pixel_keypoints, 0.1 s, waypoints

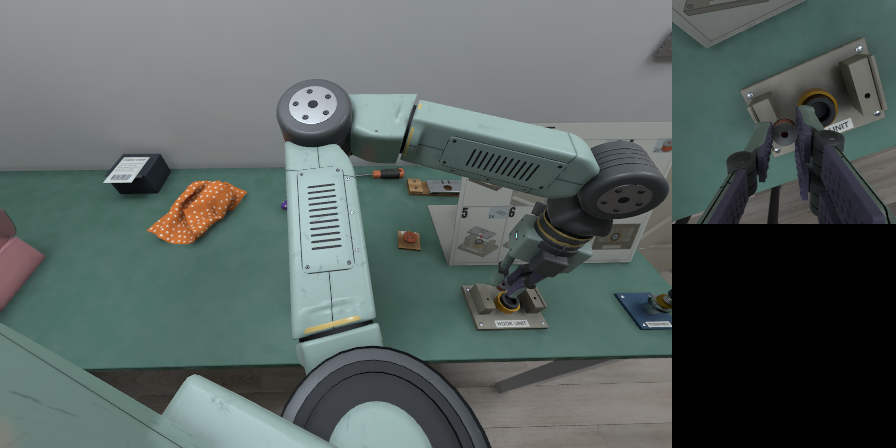R 322 108 492, -1 65 76, 93 29 -24, 17. Base. Head 22 50. Camera 1324, 0 -64 -77

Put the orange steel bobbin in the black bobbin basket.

R721536495671585495689594497 B500499500 E496499
